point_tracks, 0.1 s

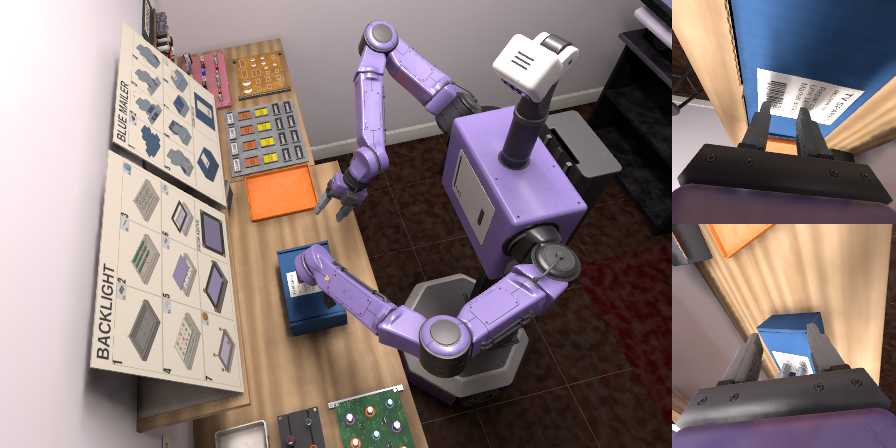R -19 -32 1286, -51 62 59, 85 28 44, 60. L -56 132 1243, -4 19 98, -97 21 -8, 35. Base. Camera 1184, -6 -57 -82
0: (351.1, 182.8, 1.215)
1: (315.7, 207.3, 1.269)
2: (340.1, 215.7, 1.304)
10: (314.2, 267.8, 1.125)
11: (304.3, 274.1, 1.241)
12: (324.2, 269.7, 1.246)
base: (0.000, 0.000, 0.000)

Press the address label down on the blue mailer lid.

0: (339.1, 165.1, 1.226)
1: (305.9, 192.4, 1.283)
2: (335.0, 203.2, 1.308)
10: (316.0, 269.1, 1.132)
11: (306.2, 275.2, 1.248)
12: (325.9, 270.7, 1.252)
base: (0.000, 0.000, -0.001)
